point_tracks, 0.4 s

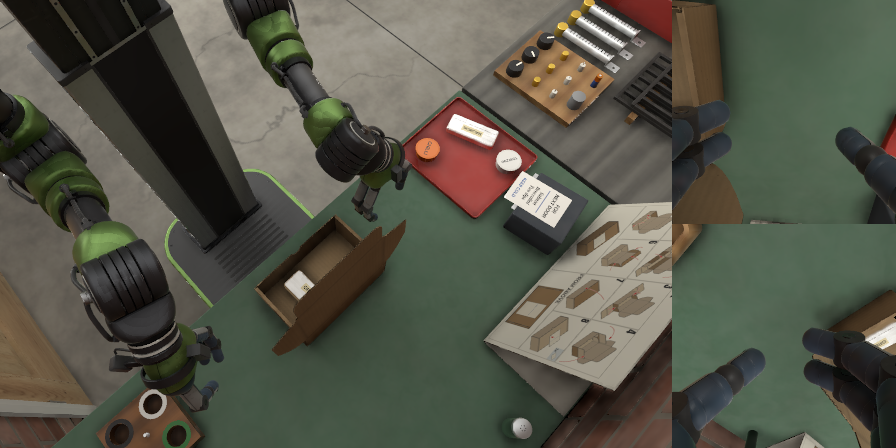R -187 219 719, 19 42 89, -15 -88 45, 24, tips 0 -21 145, 12 20 146, -12 20 146. L 95 -51 951, 12 48 87, 72 -65 25, 68, tips 0 43 145, 12 -43 146, -12 -42 147. Base. Camera 989, -4 -38 -92
0: (169.3, 356.4, 0.613)
1: (209.7, 385.8, 0.709)
2: (208.6, 355.7, 0.729)
3: (0.000, -0.021, 0.145)
4: (0.012, 0.020, 0.146)
5: (-0.012, 0.020, 0.146)
10: (380.9, 161.0, 0.847)
11: (398.9, 182.9, 0.963)
12: (367.8, 211.3, 0.940)
13: (0.000, 0.043, 0.145)
14: (0.012, -0.043, 0.146)
15: (-0.012, -0.042, 0.147)
base: (0.000, 0.000, 0.000)

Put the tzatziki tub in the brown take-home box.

0: (169.8, 355.9, 0.613)
1: (210.0, 385.6, 0.710)
2: (208.9, 355.2, 0.730)
10: (447.8, 121.4, 0.873)
11: (458.3, 146.7, 0.988)
12: (429.1, 174.1, 0.967)
14: (0.012, -0.042, 0.146)
